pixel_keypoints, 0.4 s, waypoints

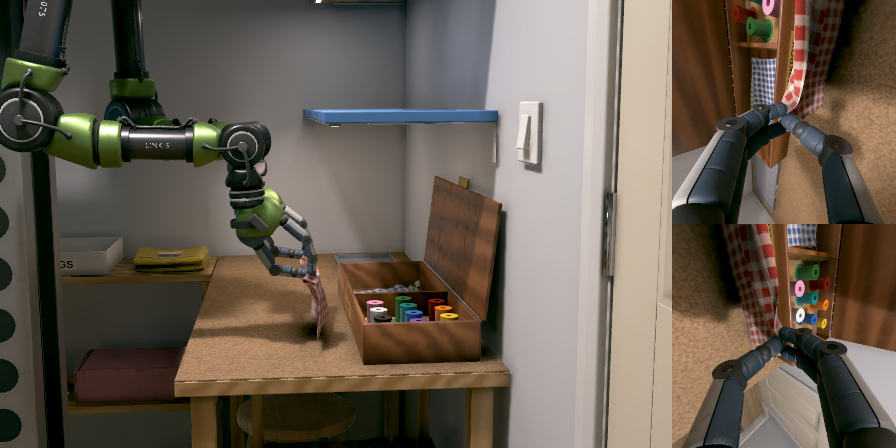R -49 75 1440, 70 69 16, 71 -71 -4, 0, tips 0 -9 146, 12 3 147, -12 2 146. L -64 52 1619, 70 70 15, -71 70 4, 0, tips 0 5 145, 12 -5 146, -12 -4 145. Base. Camera 410, -1 -99 -14

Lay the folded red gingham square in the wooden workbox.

R428479609471546608479535608t500529483i500477487m500480489 L427464597467525596473515596t500474484i500520489m500517491 B500500500
